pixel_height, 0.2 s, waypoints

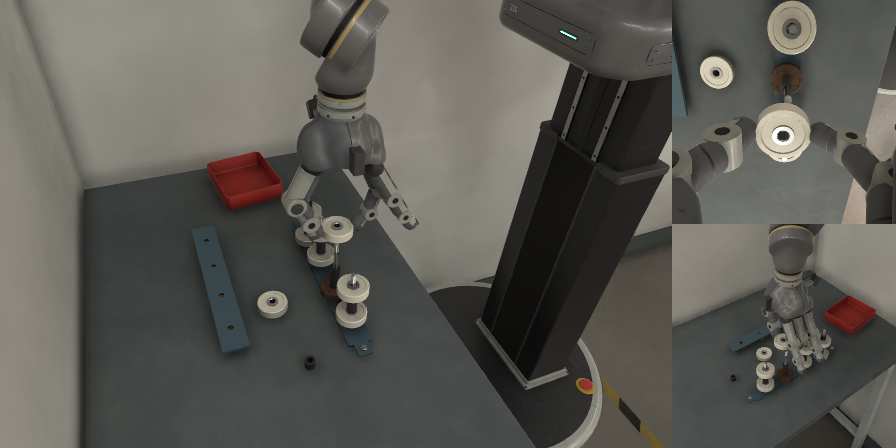R 13 466 573, 0 100 0, 94 0 35, 42, tips 0 -34 176, 30 102 174, 0 31 177, -30 103 173. Base. Camera 629, 2 63 77, 100 -2 0

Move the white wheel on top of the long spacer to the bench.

R333236167500500500485t500515496i500507495m500477493r500504497 B500500500
